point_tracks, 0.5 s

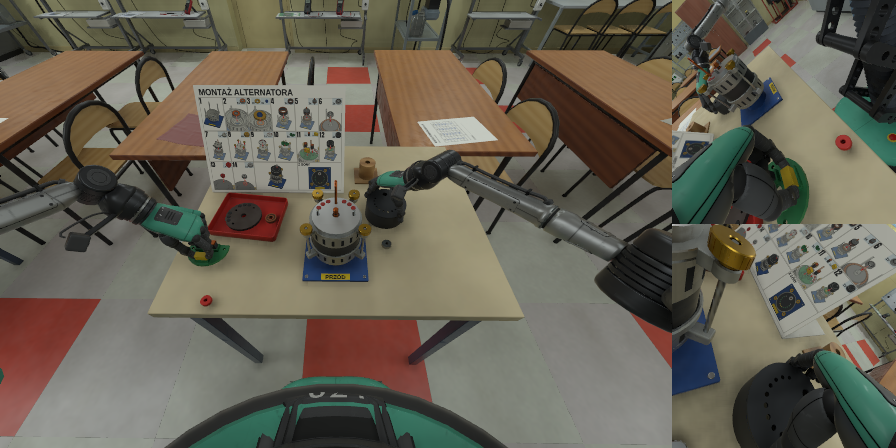R 136 -52 690, 0 62 78, -64 -60 48, 96, tips 16 -16 121, 21 110 122, 4 106 125, -13 102 121, -28 104 102. L -313 69 558, 0 63 77, -100 -1 1, 10, tips 16 -30 124, 16 -65 125, 7 -45 63, -10 -43 56, -22 -42 51. Base. Head 0 48. Camera 1365, 0 -63 -78
0: (390.4, 171.6, 0.596)
1: (398.3, 216.9, 0.662)
2: (368.5, 193.7, 0.718)
3: (0.016, -0.016, 0.121)
4: (0.021, 0.110, 0.122)
5: (0.004, 0.106, 0.125)
6: (-0.013, 0.102, 0.121)
7: (-0.028, 0.104, 0.102)
10: (171.8, 219.6, 0.465)
11: (192.7, 253.1, 0.558)
12: (205.7, 253.2, 0.558)
13: (0.016, -0.030, 0.124)
14: (0.016, -0.065, 0.125)
15: (0.007, -0.045, 0.063)
16: (-0.010, -0.043, 0.056)
17: (-0.022, -0.042, 0.051)
base: (0.000, 0.000, 0.000)
head: (-0.002, 0.837)

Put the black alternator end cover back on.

0: (391.8, 163.3, 0.578)
1: (399.2, 210.2, 0.645)
2: (369.6, 187.8, 0.698)
3: (0.015, 0.003, 0.125)
4: (0.020, 0.095, 0.127)
5: (0.004, 0.095, 0.126)
6: (-0.012, 0.097, 0.122)
7: (-0.028, 0.102, 0.103)
10: (172.0, 219.4, 0.466)
11: (195.0, 252.9, 0.559)
12: (203.6, 253.0, 0.559)
13: (0.017, -0.051, 0.116)
14: (0.019, -0.044, 0.117)
16: (-0.010, -0.044, 0.055)
17: (-0.021, -0.042, 0.051)
